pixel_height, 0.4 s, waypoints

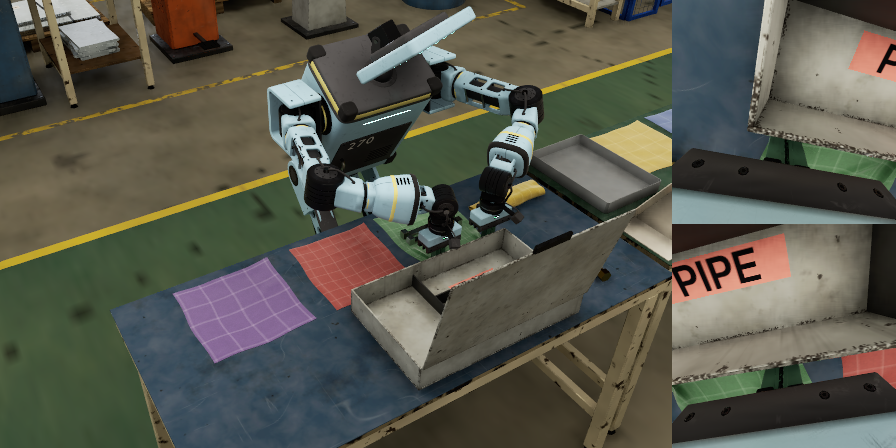R 267 1258 1471, 0 100 0, -85 1 -52, 2. L 419 1258 1561, 1 100 0, -86 1 -51, 2. Base. Camera 1272, -1 61 80, 100 1 0

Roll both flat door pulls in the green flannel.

R436262015500500500498 L485241016500500500498 B500500500
